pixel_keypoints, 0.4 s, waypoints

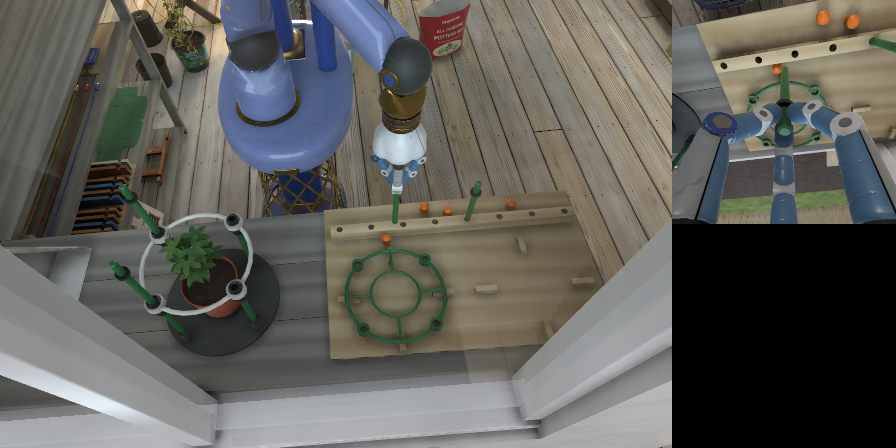R 112 -81 836, 7 54 84, 81 46 -36, 6, tips 0 -10 146, 10 6 146, -10 6 146. Base. Camera 887, -7 -54 -84

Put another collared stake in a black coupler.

R522357399519429411529436412t500510495i488494492m513493492 B500500500
